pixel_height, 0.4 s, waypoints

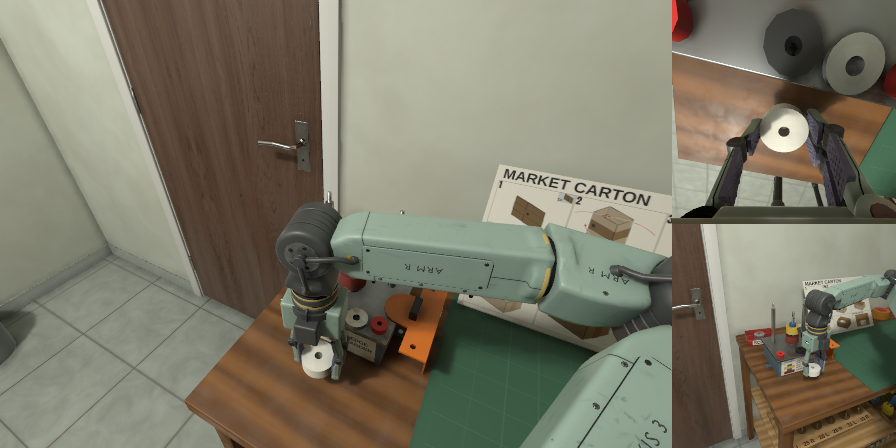R -29 482 303, 0 100 0, 97 0 -25, 53. Base. Head 22 35. Camera 544, 0 58 82, 100 0 0

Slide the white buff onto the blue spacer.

R323288193499493500495 B500500500 E499500
